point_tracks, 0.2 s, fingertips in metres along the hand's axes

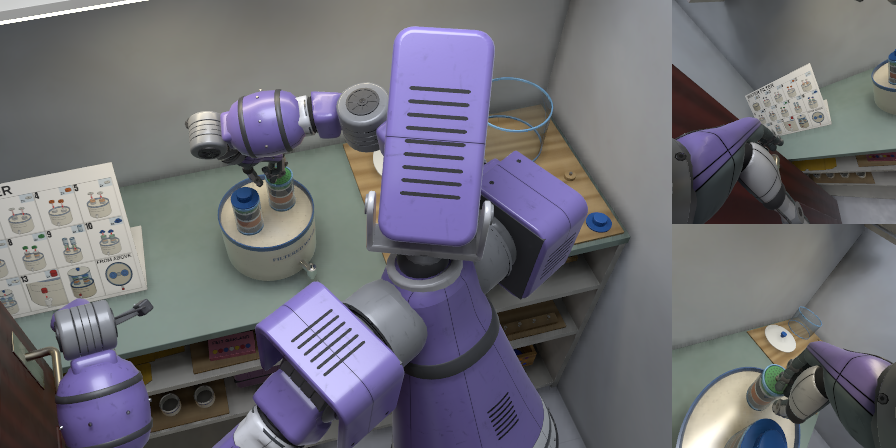R -148 -96 1457, 3 62 78, 83 -46 33, 12, tips 15 34 124, 23 60 126, 7 60 125, -10 40 66. L -385 195 1134, 3 63 78, 67 56 -48, 96, tips 15 12 123, 21 -106 124, 4 -106 125, -13 -107 122. Base. Camera 1307, -3 -63 -78
0: (257.4, 135.7, 1.364)
1: (257.5, 180.5, 1.452)
2: (270.6, 173.9, 1.463)
3 thumb: (0.015, 0.034, 0.124)
4 index: (0.023, 0.060, 0.126)
5 middle: (0.007, 0.060, 0.125)
6 ring: (-0.010, 0.040, 0.066)
10: (74.2, 303.6, 1.041)
11: (116.6, 366.8, 1.107)
12: (80.1, 320.7, 1.162)
13 thumb: (0.015, 0.012, 0.123)
14 index: (0.021, -0.106, 0.124)
15 middle: (0.004, -0.106, 0.125)
16 ring: (-0.013, -0.107, 0.122)
base: (0.000, 0.000, 0.000)

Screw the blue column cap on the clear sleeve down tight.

0: (257.3, 135.7, 1.364)
1: (257.1, 179.9, 1.453)
2: (271.1, 174.6, 1.461)
3 thumb: (0.015, 0.033, 0.124)
4 index: (0.023, 0.061, 0.126)
5 middle: (0.006, 0.060, 0.125)
